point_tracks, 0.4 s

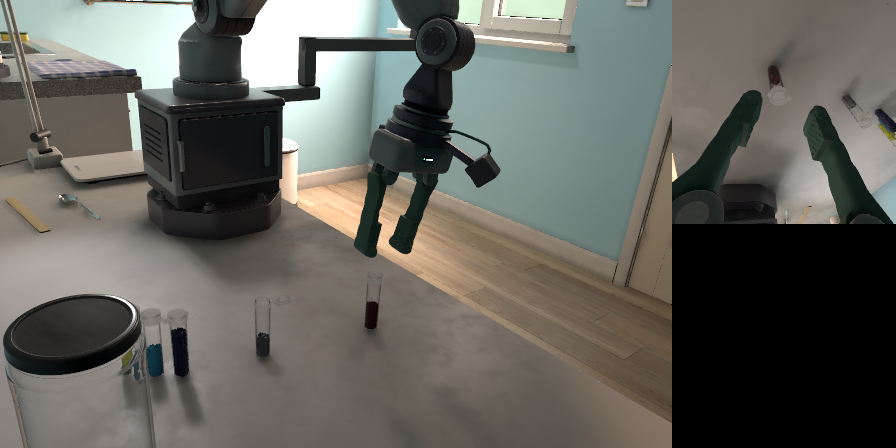R 56 18 620, -24 91 34, -77 3 -64, 40. Camera 371, 4 -92 -38
0: (415.5, 137.0, 0.579)
1: (402.7, 237.2, 0.639)
2: (365.1, 240.0, 0.600)

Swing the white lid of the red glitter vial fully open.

0: (405.2, 164.1, 0.591)
1: (395.0, 259.6, 0.652)
2: (354.9, 262.2, 0.617)
